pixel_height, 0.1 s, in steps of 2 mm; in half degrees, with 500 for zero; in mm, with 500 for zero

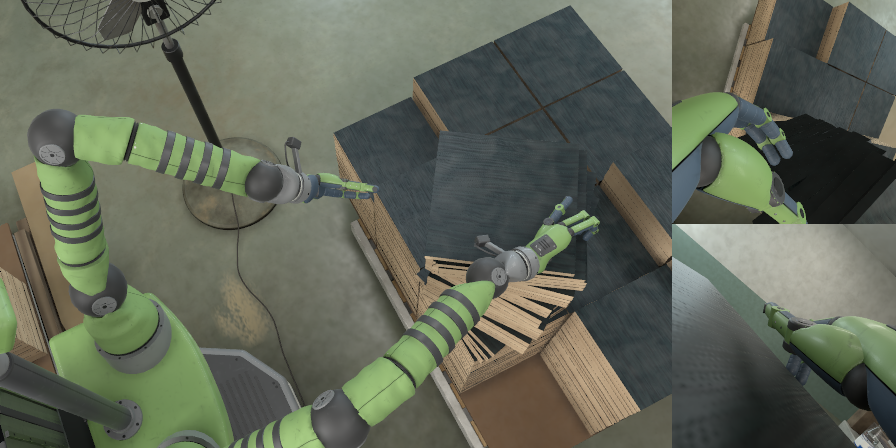R 371 1385 537, 54 82 18, 68 -55 48, 0, tips 73 112 91, 22 82 122, 5 84 130. L -36 1348 666, 97 24 -4, 21 -90 -38, 72, tips 15 3 145, 23 -84 144, 6 -85 144. Camera 2505, -7 91 40, 100 8 0

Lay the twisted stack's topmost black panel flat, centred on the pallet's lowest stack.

R545237560500499500500t500500500i501496499m500500500 L367189579500500500501t500500500i500500500m500500500
